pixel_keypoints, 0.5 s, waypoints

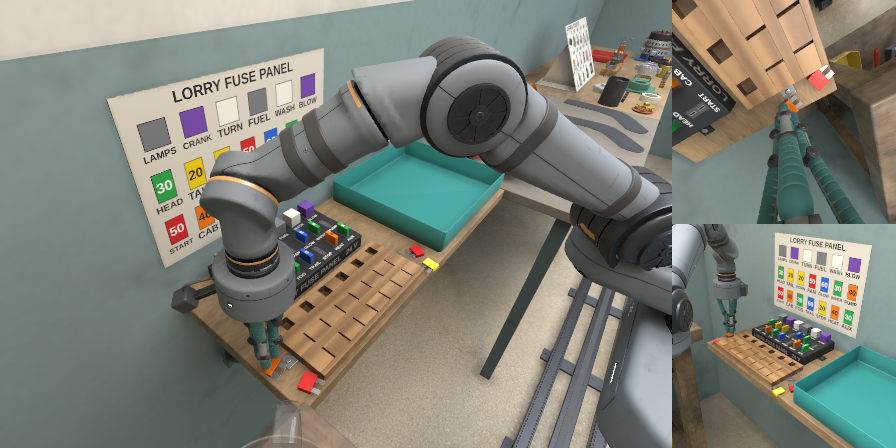R -108 202 575, -4 79 61, 89 30 -34, 10. Base. Camera 542, 3 -79 -61

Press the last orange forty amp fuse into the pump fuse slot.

R414612502406675512440700494 B500499500
